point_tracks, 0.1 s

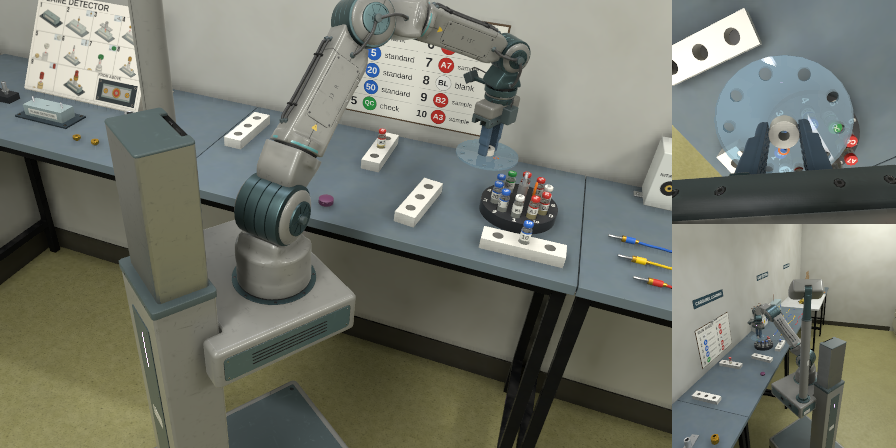R 352 -176 1407, -5 82 57, 73 -36 58, 29. Base. Camera 1651, 5 -82 -57
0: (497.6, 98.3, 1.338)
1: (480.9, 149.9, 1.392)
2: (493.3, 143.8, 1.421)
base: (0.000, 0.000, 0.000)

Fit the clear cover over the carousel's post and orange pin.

0: (522.9, 103.4, 1.324)
1: (509.1, 155.6, 1.379)
2: (513.9, 148.8, 1.407)
